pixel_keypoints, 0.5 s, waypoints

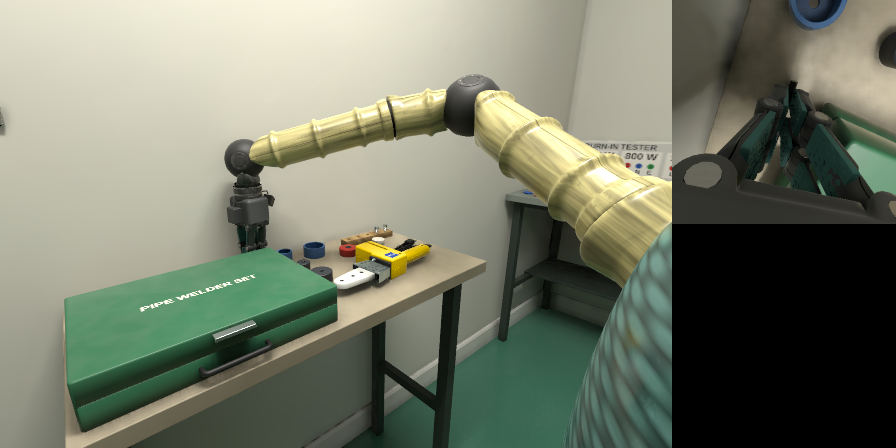R -196 79 831, 2 96 28, 72 18 -67, 5. Base. Camera 1142, -2 -96 -28

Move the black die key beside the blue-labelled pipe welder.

R426425482427501477434502488 B500500500
